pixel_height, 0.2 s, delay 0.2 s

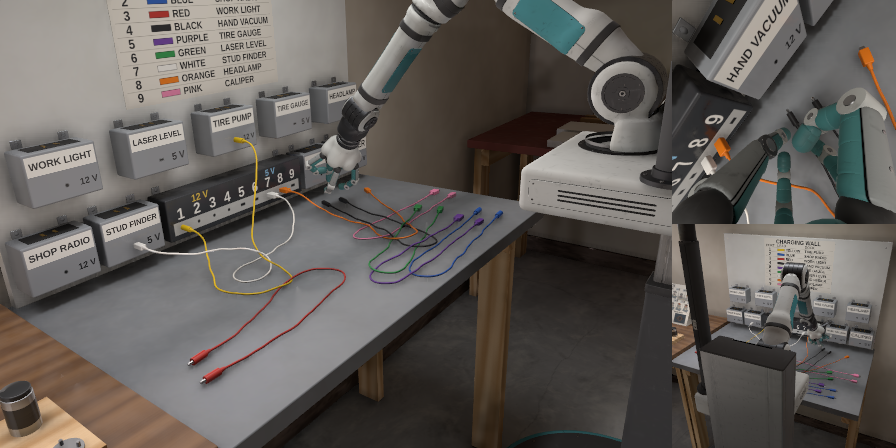R -38 437 1476, -33 78 53, 41 63 -66, 33, tips 0 0 147, 25 -9 109, 22 30 147, -22 30 147, -25 -9 109. Base. Camera 526, -2 36 93, 100 5 0

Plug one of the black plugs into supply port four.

R330189055500500500499i500500500m500500500r500500500l500500500 B500500500
